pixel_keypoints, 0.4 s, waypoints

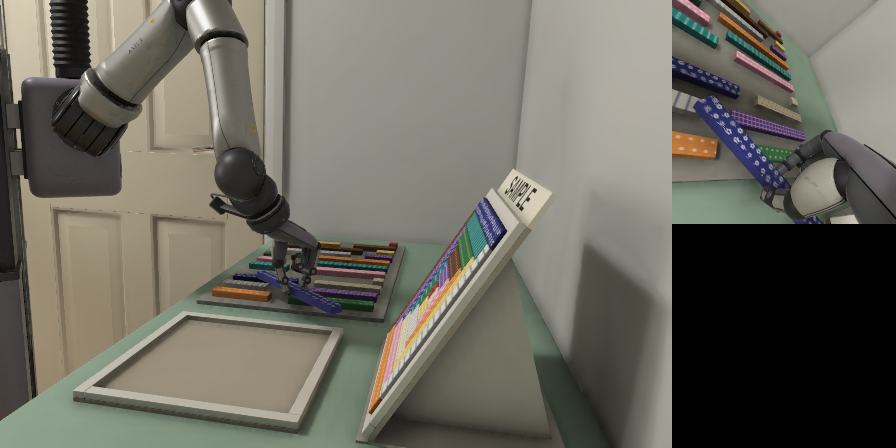R -64 96 817, -3 99 16, 81 -7 58, 7, tips 13 26 104, 13 54 105, 5 37 54, -9 35 48. Base. Camera 302, 3 -98 -19

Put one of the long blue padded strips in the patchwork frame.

R457492394449620399462618387t501508498i501492498m500501499r500501499 B500500500
